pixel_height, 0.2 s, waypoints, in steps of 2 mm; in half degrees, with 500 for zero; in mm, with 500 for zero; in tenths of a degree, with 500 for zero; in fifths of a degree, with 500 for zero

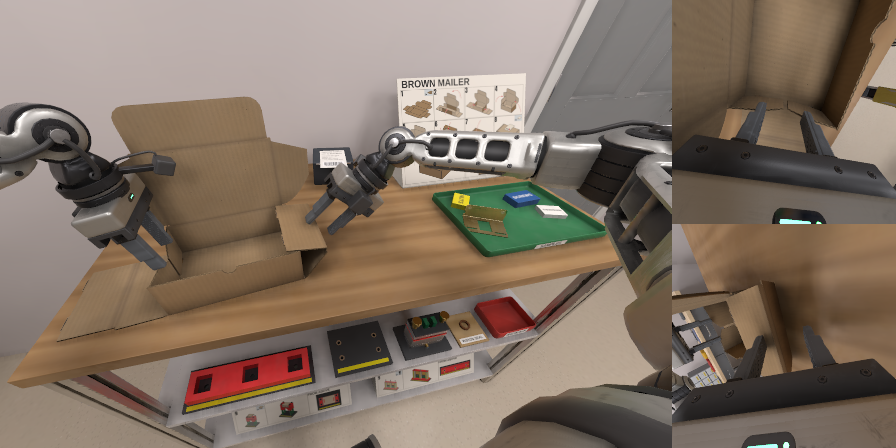R -29 321 387, -67 73 -11, 70 68 23, 52. L -307 302 291, 13 99 6, 31 2 -95, 49. Base. Head -22 40. Camera 1234, 0 64 77, 100 0 0

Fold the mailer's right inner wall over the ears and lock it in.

R307222462519512490499 L162254459498500500502 B500500500 E500500
